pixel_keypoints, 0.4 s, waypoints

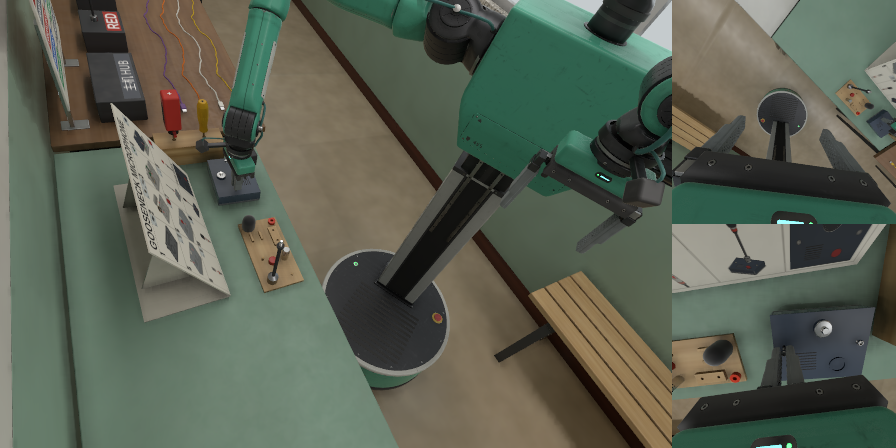R -278 -113 1052, -26 60 76, -47 -76 45, 8. L 302 -5 540, -25 61 76, -83 -54 16, 110. Base. Camera 866, 25 -61 -76

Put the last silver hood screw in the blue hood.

R403396508401446510399439506 L774402500 B500500500
